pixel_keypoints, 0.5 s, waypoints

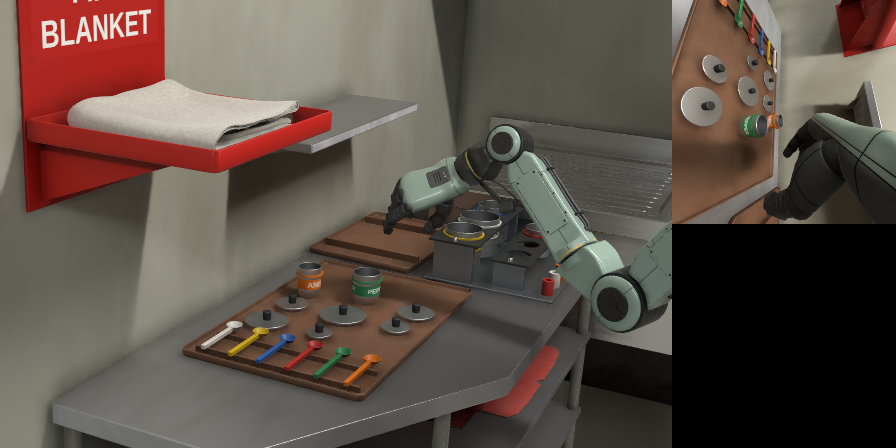R 141 6 1942, -25 54 80, -95 4 -32, 41, tips 20 15 149, 19 98 150, 8 52 90, -14 49 80. Base. Camera 716, 5 -95 -30

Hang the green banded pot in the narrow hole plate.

R553489476550540478517542476t500500500i500501500m500500500r500499499 B500500500
